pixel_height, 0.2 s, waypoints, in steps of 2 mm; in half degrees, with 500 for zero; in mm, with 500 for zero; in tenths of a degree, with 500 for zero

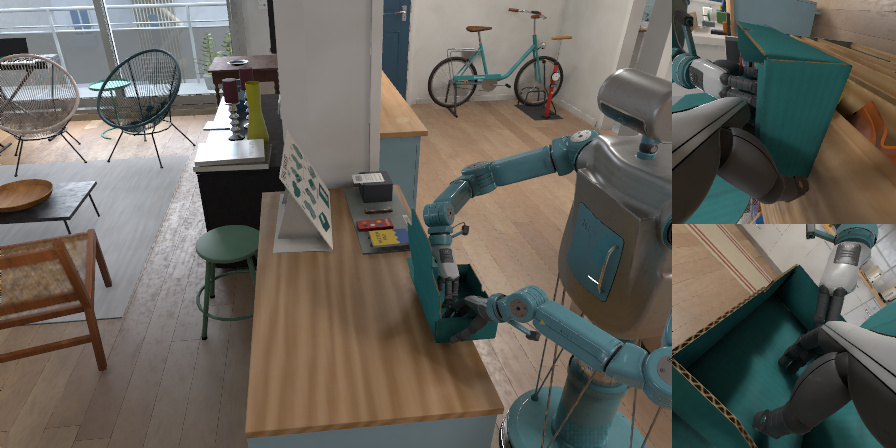R 281 860 1084, -6 100 -1, 9 -1 -100, 61, tips 15 9 124, 21 84 125, 4 85 125. L 268 843 923, -65 76 -6, 9 0 -100, 34, tips 15 -21 124, 21 -70 125, 4 -70 125. Base. Camera 1737, -1 50 86, 100 2 0

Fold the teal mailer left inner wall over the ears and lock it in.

R442297431503500500483t500507500i500488499m500500500 L446333443499500514492t500496500i500505500m500504500 B500499501
